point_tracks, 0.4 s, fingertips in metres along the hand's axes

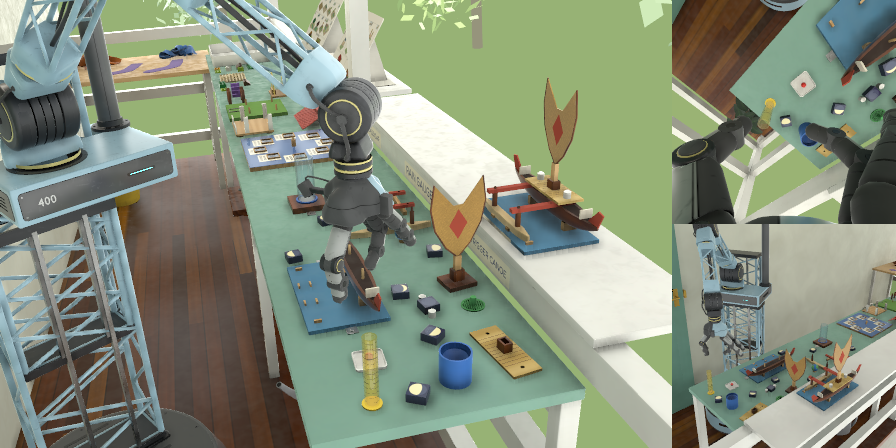R 37 81 1118, 6 90 43, 55 -39 74, 71, tips 0 -56 176, 30 125 157, 0 39 167, -30 125 157. Camera 781, -6 -90 -43
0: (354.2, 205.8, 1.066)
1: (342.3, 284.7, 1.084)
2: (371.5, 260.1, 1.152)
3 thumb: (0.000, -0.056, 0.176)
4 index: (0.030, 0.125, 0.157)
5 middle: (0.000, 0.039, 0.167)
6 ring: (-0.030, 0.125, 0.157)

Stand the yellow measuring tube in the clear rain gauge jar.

0: (364.2, 245.9, 1.036)
1: (356.9, 323.5, 1.060)
2: (377.2, 301.8, 1.114)
3 thumb: (0.000, -0.040, 0.162)
4 index: (0.030, 0.124, 0.157)
5 middle: (0.000, 0.033, 0.160)
6 ring: (-0.030, 0.124, 0.157)
